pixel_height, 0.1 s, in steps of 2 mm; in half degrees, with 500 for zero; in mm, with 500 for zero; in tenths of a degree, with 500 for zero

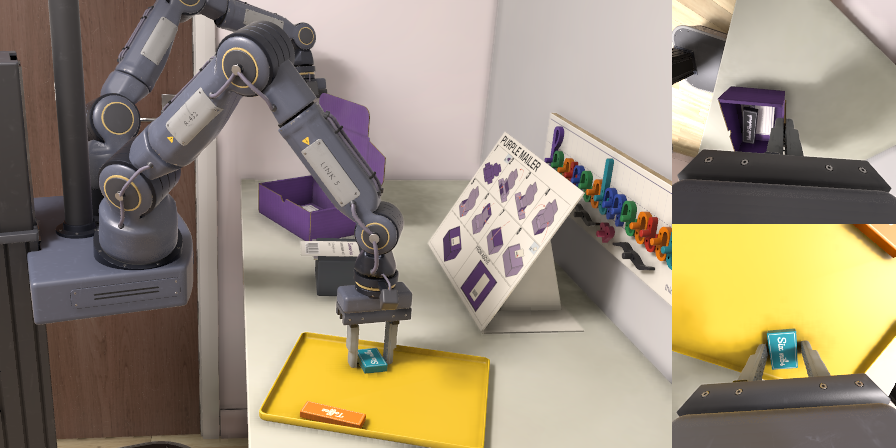R 83 651 1143, 0 100 0, -96 0 -26, 49. L -52 480 1975, 13 97 -22, 83 1 55, 2. Base. Camera 1518, 1 35 94, 100 -4 0

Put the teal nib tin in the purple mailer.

R369356433500500500497 L306127519500500500501 B500500500
